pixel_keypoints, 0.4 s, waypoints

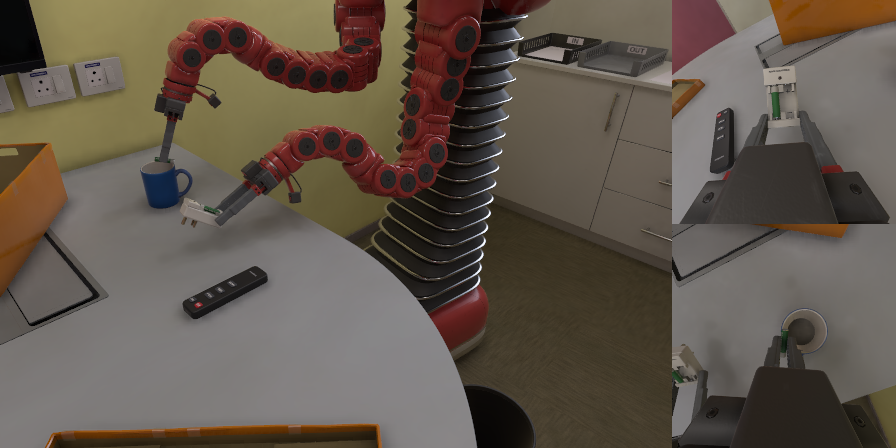R -396 -157 1148, -31 90 30, -27 -39 88, 9. L -245 -16 1037, -72 67 -20, -45 -24 86, 43. Camera 1344, 0 -86 -52

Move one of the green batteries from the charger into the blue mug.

R335317527321393524320389515 L425432500379483496385492504
